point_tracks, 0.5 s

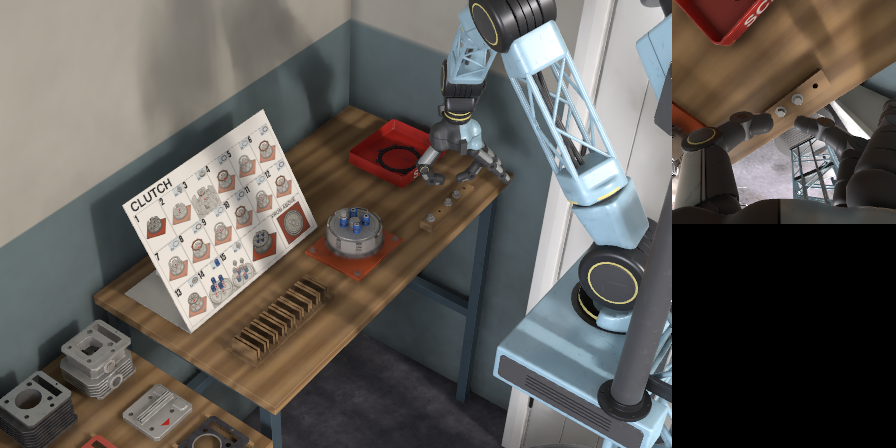R 264 -99 2306, -2 77 64, 98 -11 16, 25, tips 0 -25 158, 30 125 157, 0 23 160, -30 125 157. Base. Camera 1486, 1 -76 -65
0: (453.9, 137.5, 2.228)
1: (439.7, 181.1, 2.302)
2: (458.6, 179.0, 2.309)
3: (0.000, -0.025, 0.158)
4: (0.030, 0.125, 0.157)
5: (0.000, 0.023, 0.160)
6: (-0.030, 0.125, 0.157)
base: (0.000, 0.000, 0.000)

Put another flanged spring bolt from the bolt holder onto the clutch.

0: (461.8, 143.2, 2.254)
1: (447.5, 184.9, 2.332)
2: (466.9, 185.0, 2.332)
5: (0.000, 0.022, 0.160)
6: (-0.030, 0.124, 0.157)
